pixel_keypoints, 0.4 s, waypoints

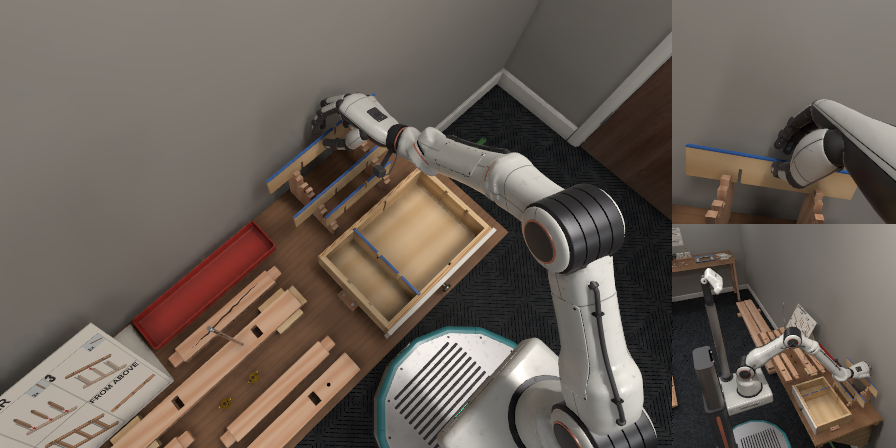R -28 -222 1158, -61 15 78, -44 -88 -17, 22, tips 21 44 177, 34 88 178, 9 88 178, -14 57 94, -30 55 85. Base. Camera 1257, 1 -33 -94

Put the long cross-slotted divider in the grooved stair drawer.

R518350527491382524485363525t500500500i500499500m500499500r500500500l500500500 B500500500
